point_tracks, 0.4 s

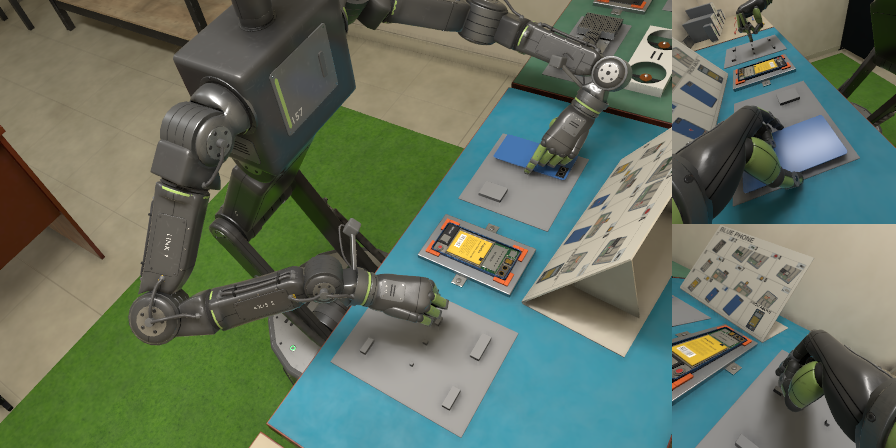R 181 140 1077, 61 34 72, 77 -5 -63, 0, tips 21 44 80, 17 47 124, 6 44 74, -10 40 66, -22 39 60. L 441 -150 1302, -17 40 90, 54 -72 43, 51, tips 15 -2 124, 15 -91 125, 6 -43 74, -10 -40 66, -22 -39 59. Base. Camera 1010, -18 -61 -77
0: (399.8, 282.3, 0.991)
1: (430.1, 299.7, 1.084)
2: (439.8, 300.0, 1.071)
3: (0.021, 0.044, 0.080)
4: (0.017, 0.047, 0.124)
5: (0.006, 0.044, 0.074)
6: (-0.010, 0.040, 0.066)
7: (-0.022, 0.039, 0.060)
10: (564.6, 124.3, 1.195)
11: (542.4, 144.0, 1.318)
12: (529.6, 165.5, 1.287)
13: (0.015, -0.002, 0.124)
14: (0.015, -0.091, 0.125)
15: (0.006, -0.043, 0.074)
16: (-0.010, -0.040, 0.066)
17: (-0.022, -0.039, 0.059)
base: (0.000, 0.000, 0.000)

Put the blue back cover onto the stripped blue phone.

0: (399.9, 282.1, 0.991)
1: (430.1, 299.5, 1.084)
2: (439.8, 299.9, 1.071)
3: (0.021, 0.044, 0.081)
4: (0.017, 0.048, 0.125)
5: (0.006, 0.044, 0.075)
10: (561.3, 124.1, 1.163)
11: (537.5, 146.7, 1.283)
12: (527.3, 163.7, 1.260)
13: (0.016, -0.022, 0.124)
14: (0.016, -0.072, 0.125)
15: (0.006, -0.043, 0.069)
16: (-0.010, -0.040, 0.060)
17: (-0.020, -0.040, 0.055)
